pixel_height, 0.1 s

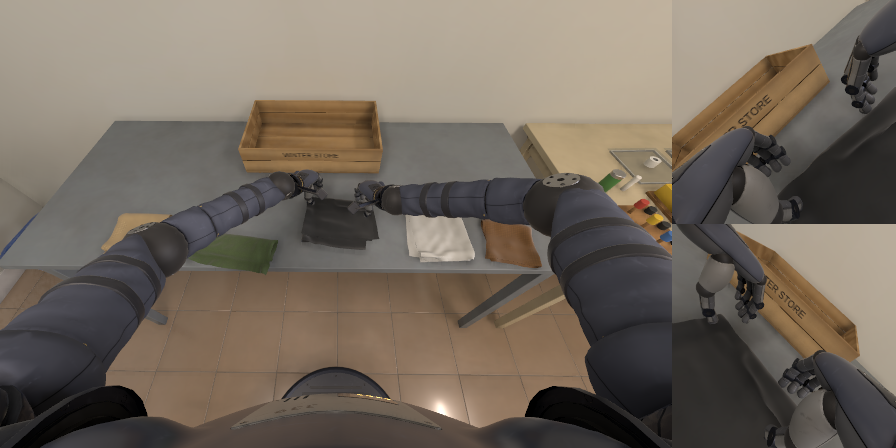R 86 660 533, -8 99 15, -29 -17 94, 48, tips 15 15 125, 21 78 126, 4 78 125, -13 79 122, -28 81 110. L -70 661 579, 12 98 15, -32 18 -93, 39, tips 15 -20 124, 21 -74 125, 4 -74 125, -13 -75 122, -27 -76 109. Base. Head 0 55. Camera 706, 0 82 57, 100 0 0

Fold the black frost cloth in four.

R362203048500500500503t500498500i500502500m500502500r500502500l501502500 L314192047500500500503t500501500i500499500m501499500r500499500 E500500
